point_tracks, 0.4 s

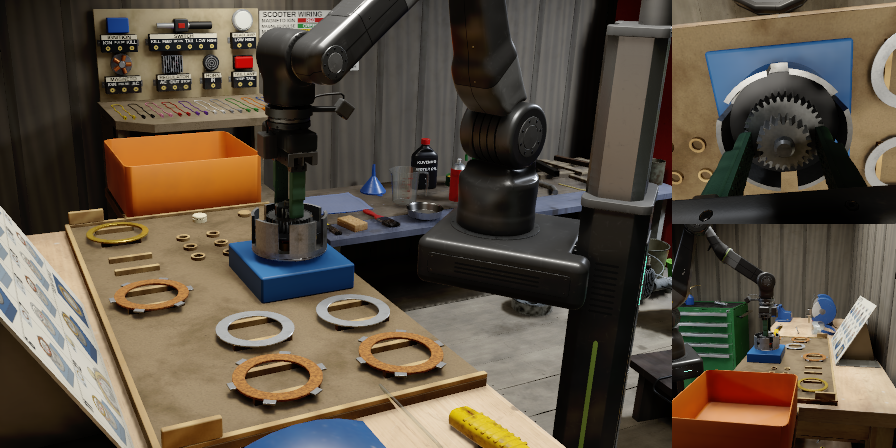R -72 -30 1156, -2 95 32, 42 30 -86, 52. Base. Camera 1357, 2 -95 -32
0: (288.0, 125.8, 1.118)
1: (279.3, 197.0, 1.187)
2: (296.6, 210.1, 1.126)
base: (0.000, 0.000, 0.000)

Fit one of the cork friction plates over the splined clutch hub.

0: (288.3, 122.0, 1.116)
1: (280.1, 193.9, 1.183)
2: (296.5, 206.1, 1.126)
